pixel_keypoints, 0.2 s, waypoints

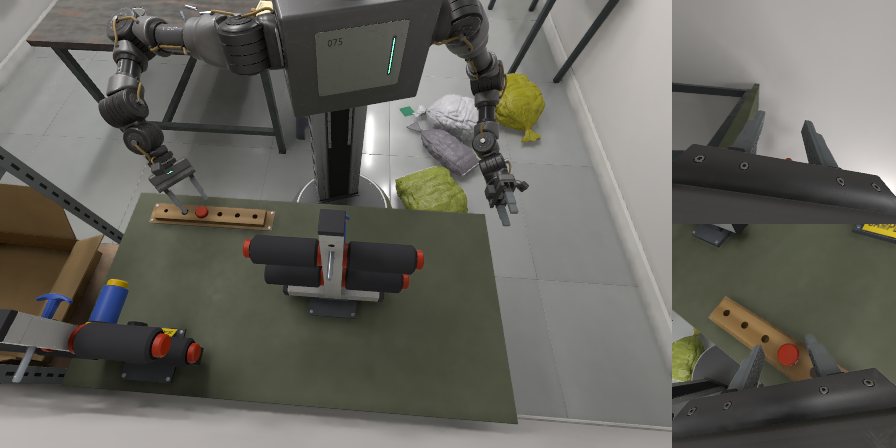R -415 -63 927, 42 78 46, -76 58 -29, 58. L 515 -23 940, -5 82 -57, -9 -58 -81, 52. Base. Camera 884, 0 -45 -89

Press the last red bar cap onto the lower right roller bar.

R331414501370456502346478501 L661442500 B500500500
